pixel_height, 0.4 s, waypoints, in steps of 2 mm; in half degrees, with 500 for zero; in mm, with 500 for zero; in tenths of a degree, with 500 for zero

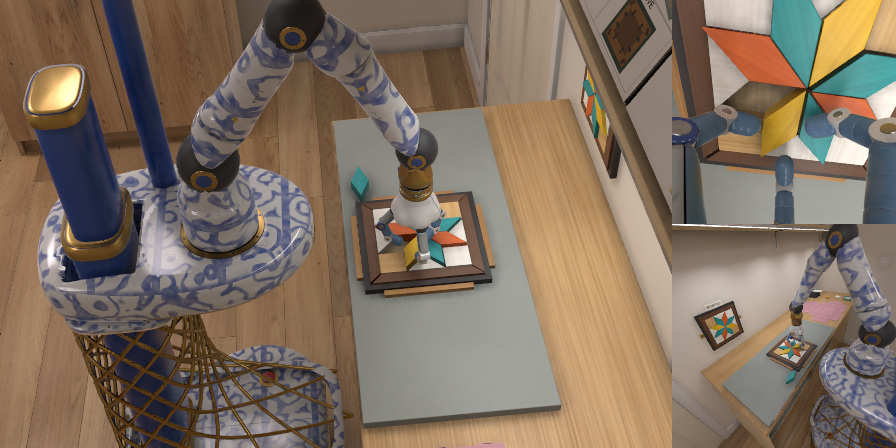R 56 1376 1287, -2 100 1, 95 2 -32, 43, tips 0 -32 133, 25 15 133, -25 15 133. Base. Camera 2230, -5 71 70, 100 7 0

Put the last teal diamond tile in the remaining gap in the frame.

R380196433499474498504t500500499i503501500m497501500 B500500500
